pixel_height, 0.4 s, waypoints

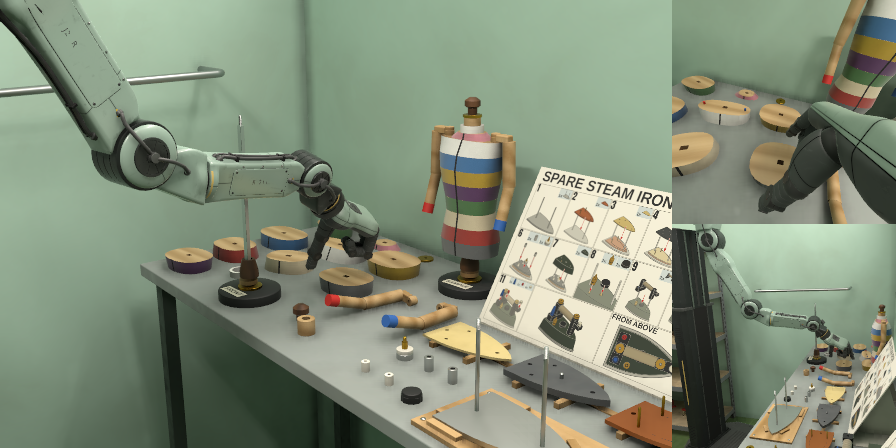R -3 527 1628, -20 91 36, 89 1 46, 73, tips 19 -7 149, 19 119 150, 8 52 90, -13 49 79. Base. Camera 598, -1 27 96, 100 2 0

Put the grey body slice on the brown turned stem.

R346263054500502499499t500500500i500500500m500500499r500500499
